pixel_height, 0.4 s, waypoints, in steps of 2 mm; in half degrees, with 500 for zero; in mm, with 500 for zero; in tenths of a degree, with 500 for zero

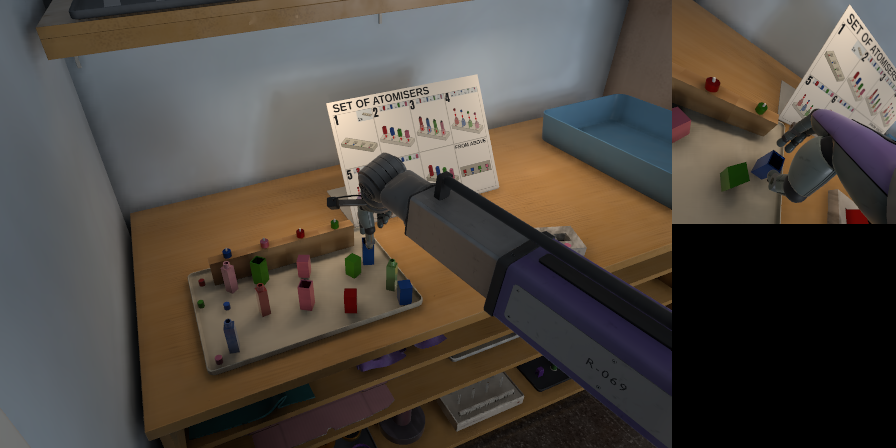R 38 593 801, 0 100 0, -5 0 100, 36, tips 15 22 121, 23 73 123, 6 73 123, -9 32 78, -19 32 70. Base. Camera 1466, -3 57 82, 100 5 0

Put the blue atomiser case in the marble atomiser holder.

R367241428500500500500t500500500i500500500m500500500r500500499l500500501 B500500500
